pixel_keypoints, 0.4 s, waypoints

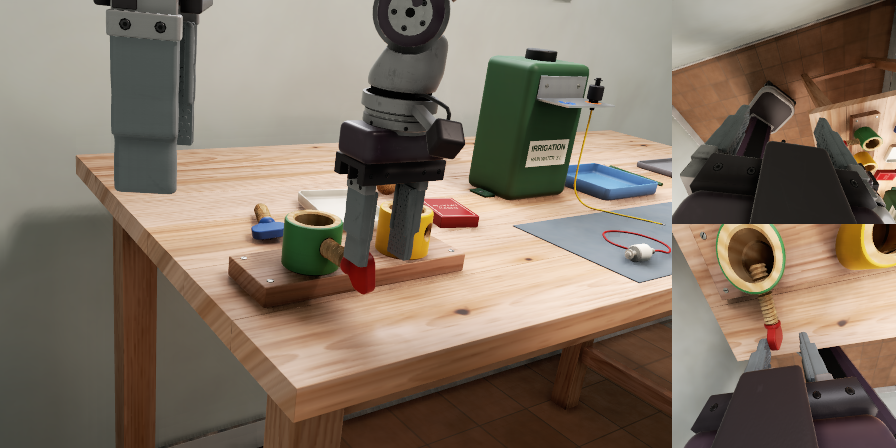R 42 23 664, -11 93 34, 84 -9 54, 43. L -98 -45 376, -10 94 33, -12 -34 93, 94. Camera 1172, 10 -94 -33

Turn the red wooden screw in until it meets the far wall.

R569353514529534516574524511 L327091504335348503309418504
